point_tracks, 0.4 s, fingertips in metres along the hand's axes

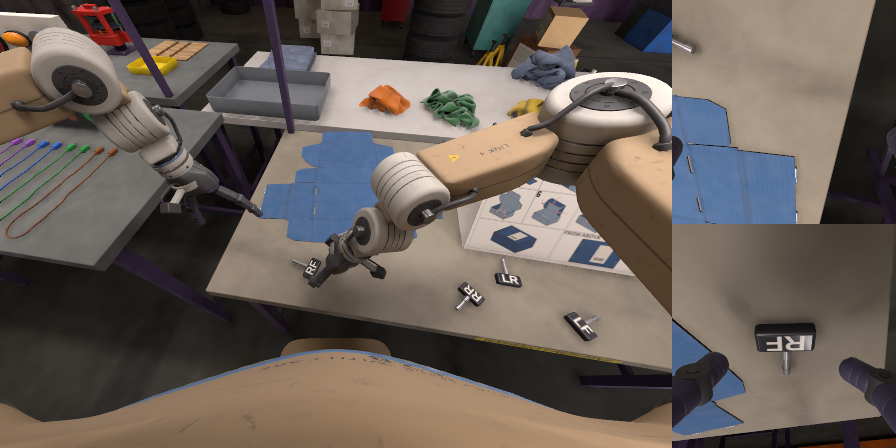R -28 92 520, -40 35 84, -48 71 -52, 71, tips 0 -44 146, 0 43 147. L -251 -18 520, 21 56 80, -98 12 17, 126, tips 0 75 146, 0 -74 147. Base. Head 0 55. Camera 549, 0 -57 -82
0: (345.6, 249.6, 0.419)
1: (332.2, 247.8, 0.544)
2: (312.4, 279.1, 0.496)
3 thumb: (0.000, -0.044, 0.146)
4 index: (0.000, 0.043, 0.147)
10: (189.2, 178.0, 0.423)
11: (199.3, 219.1, 0.532)
12: (255.8, 211.3, 0.507)
13 thumb: (0.000, 0.075, 0.146)
14 index: (0.000, -0.074, 0.147)
base: (0.000, 0.000, 0.000)
head: (0.000, 0.959)

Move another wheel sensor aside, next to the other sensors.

0: (340.2, 250.3, 0.419)
1: (326.5, 246.8, 0.543)
2: (307.5, 278.9, 0.497)
10: (189.4, 178.1, 0.424)
11: (199.6, 219.2, 0.532)
12: (256.1, 211.2, 0.507)
